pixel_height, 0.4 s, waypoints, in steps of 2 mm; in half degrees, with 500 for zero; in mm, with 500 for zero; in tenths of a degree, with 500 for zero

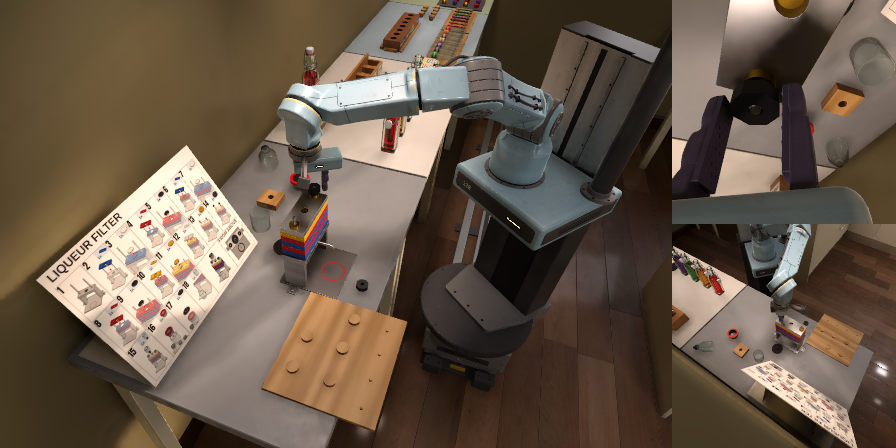R -57 630 779, 0 100 1, -97 0 -22, 35. Base. Camera 1689, 1 69 72, 100 -1 0

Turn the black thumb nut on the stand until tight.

R310190529500391498500 B500500500
